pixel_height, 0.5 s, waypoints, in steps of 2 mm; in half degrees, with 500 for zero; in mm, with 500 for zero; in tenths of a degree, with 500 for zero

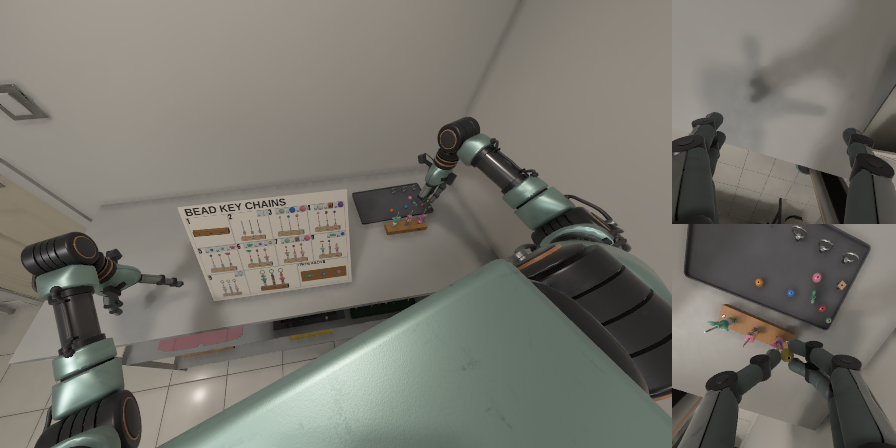R 301 553 499, 1 100 1, 81 -1 59, 7, tips 0 -12 146, 12 13 147, -12 12 146. L -512 609 198, 0 100 0, 90 0 44, 126, tips 0 75 145, 12 -74 147, -12 -74 147. Base. Camera 1486, 0 81 58, 100 0 0

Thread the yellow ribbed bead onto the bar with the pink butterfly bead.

R429203464499494501494t500502499i500499500m500499500 L147294438 B500500500
